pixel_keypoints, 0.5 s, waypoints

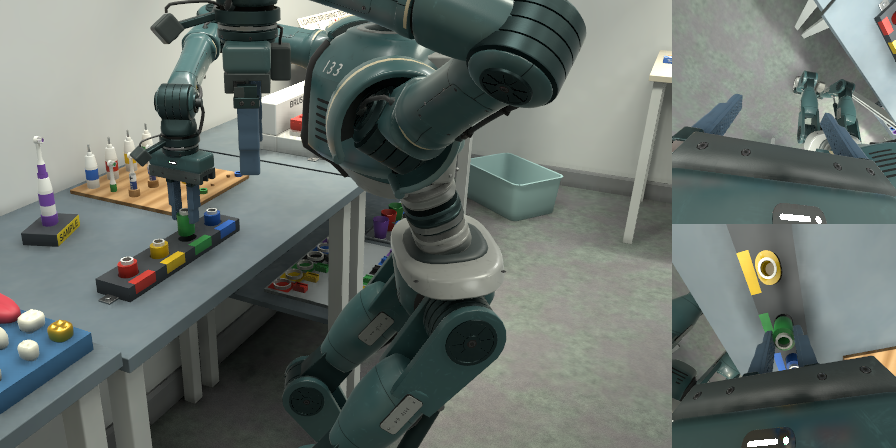R -275 -18 1291, -2 92 40, -90 -19 40, 27. L -95 -88 800, -1 92 40, -8 -40 91, 110. Base. Camera 1381, 1 -92 -40

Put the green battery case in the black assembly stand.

R346407507360502508342496506 B500500500
